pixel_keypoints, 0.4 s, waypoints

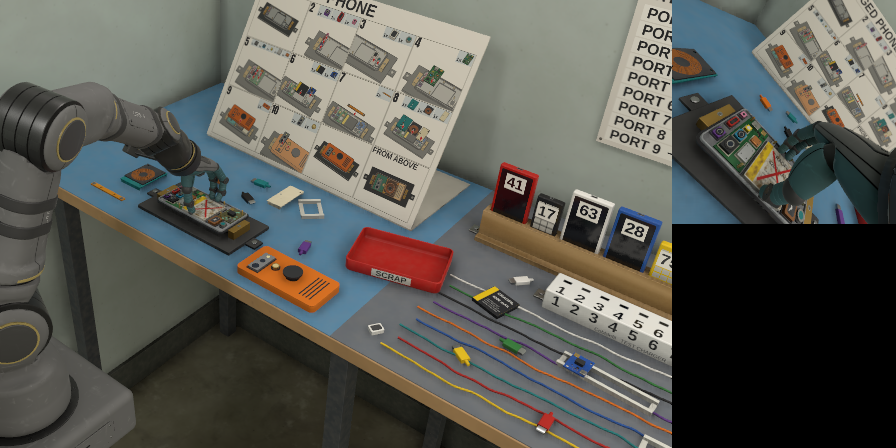R -243 -42 1378, -4 83 56, 59 -43 69, 45, tips 13 10 105, 18 68 105, 3 69 105. Base. Camera 804, 7 -82 -56

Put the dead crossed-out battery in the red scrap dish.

R363381502358475506377459497t500505500i500495500m500495500 B500500500
